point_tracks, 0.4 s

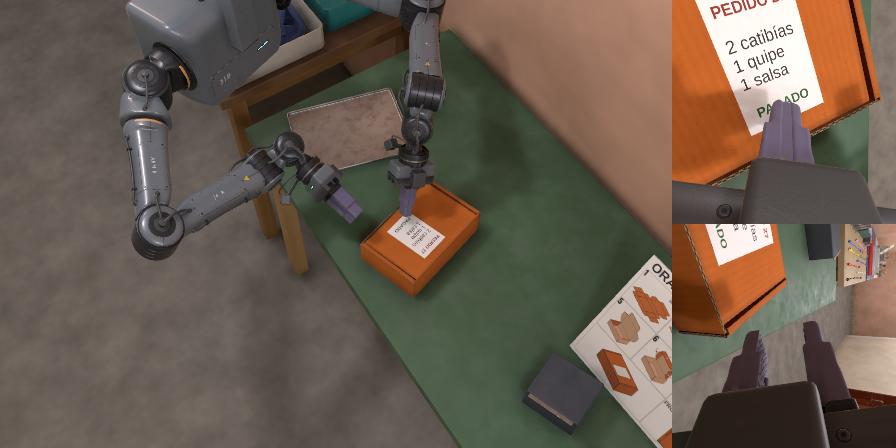R 39 -24 1738, 71 70 -1, 24 -26 -93, 30. L 163 -33 1789, -8 88 47, -93 10 -35, 0. Base. Camera 1618, -7 -53 -85
0: (314.7, 175.5, 1.739)
1: (349.4, 215.6, 1.761)
2: (355.2, 209.4, 1.714)
10: (411.4, 161.7, 1.733)
11: (400.9, 209.1, 1.785)
12: (408.6, 208.3, 1.792)
base: (0.000, 0.000, 0.000)

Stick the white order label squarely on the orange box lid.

0: (315.0, 175.4, 1.739)
1: (349.7, 215.5, 1.761)
2: (355.5, 209.4, 1.714)
10: (440.9, 135.5, 1.718)
11: (422.4, 184.8, 1.764)
12: (444.2, 182.8, 1.784)
